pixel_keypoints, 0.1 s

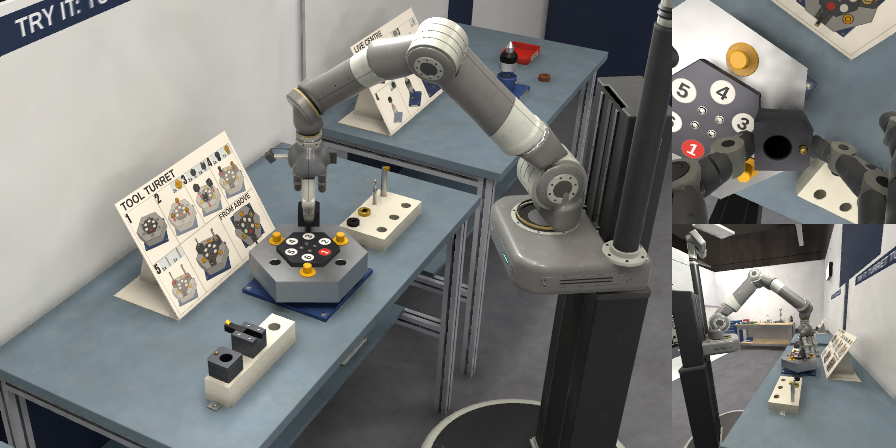R -65 -44 2292, -1 83 55, 0 -55 83, 48, tips 0 -38 176, 30 99 175, 0 33 178, -30 95 176. Base. Camera 2133, 1 -85 -53

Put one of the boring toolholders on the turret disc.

R473414503472487505473469500t500521494i500500500m500470489r500500499 B500500500
